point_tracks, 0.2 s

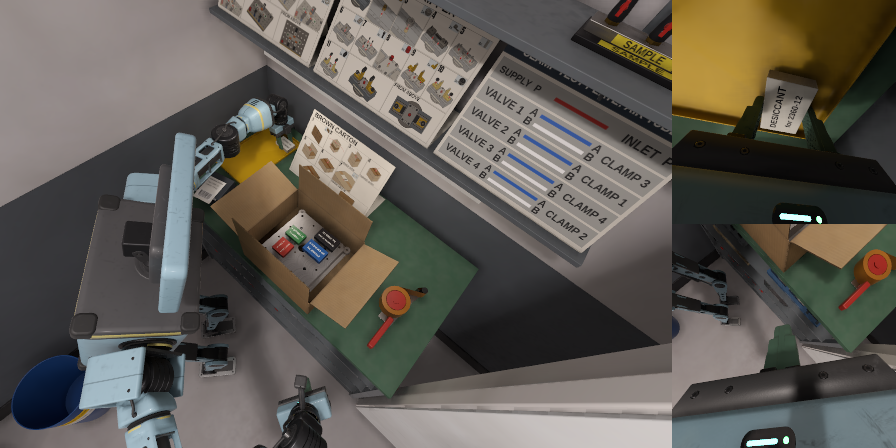R -76 404 804, -6 -7 100, 95 -30 4, 0. L -240 -384 1524, 6 62 78, 66 -61 43, 51. Base. Camera 2038, 11 -49 -87
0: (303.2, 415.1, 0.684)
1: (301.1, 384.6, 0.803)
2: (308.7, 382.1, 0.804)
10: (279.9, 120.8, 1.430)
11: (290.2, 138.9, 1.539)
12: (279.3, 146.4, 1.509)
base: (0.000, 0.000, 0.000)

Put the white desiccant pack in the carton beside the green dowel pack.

0: (303.3, 415.1, 0.684)
1: (301.2, 384.6, 0.803)
2: (308.8, 382.1, 0.804)
10: (279.8, 120.8, 1.430)
11: (289.3, 139.4, 1.537)
12: (280.1, 145.8, 1.511)
